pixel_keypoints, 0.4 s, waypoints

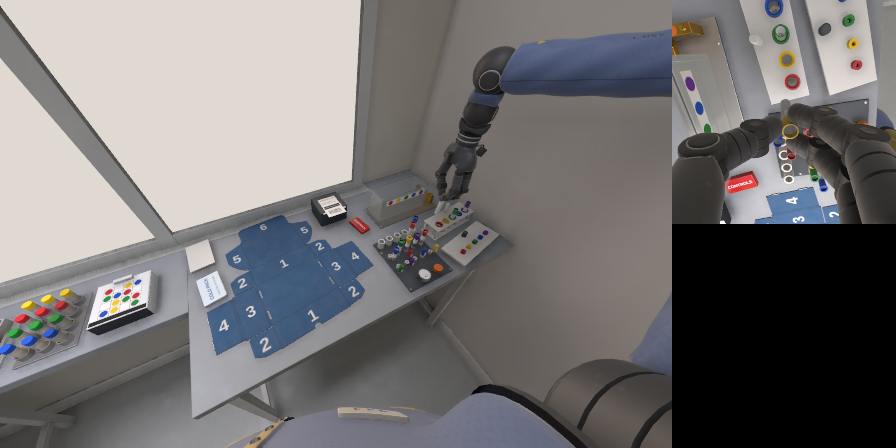R 373 -106 768, -1 71 70, 24 68 -69, 2, tips 0 -12 177, 15 13 179, -15 13 178. Base. Camera 667, 0 -71 -71

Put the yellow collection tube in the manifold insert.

R632417554616459544619462554t500504499i500498499m500498499 B500500500
